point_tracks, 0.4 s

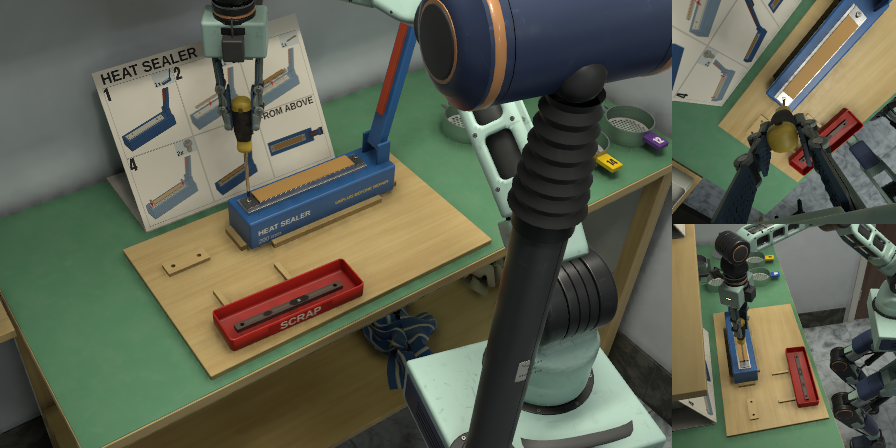R -153 -176 1368, -1 75 66, 100 1 1, 31. Camera 1806, 2 -75 -66
0: (236.1, 49.3, 1.288)
1: (225.3, 114.5, 1.368)
2: (256.6, 114.9, 1.368)

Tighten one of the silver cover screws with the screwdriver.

0: (237.3, 49.1, 1.287)
1: (238.3, 117.4, 1.360)
2: (246.3, 111.8, 1.373)
